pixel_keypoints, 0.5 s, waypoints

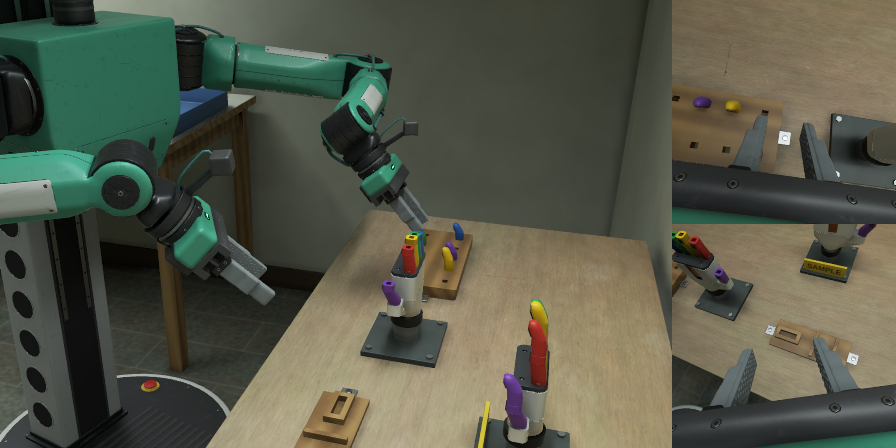R -97 71 915, 68 59 43, 23 38 -89, 58. L 146 -4 1301, 61 78 14, -28 38 -88, 34. Base. Camera 1431, 1 -92 -39

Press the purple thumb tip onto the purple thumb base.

R349498500418562500427605500 L572423574609503574614487571 B500500500
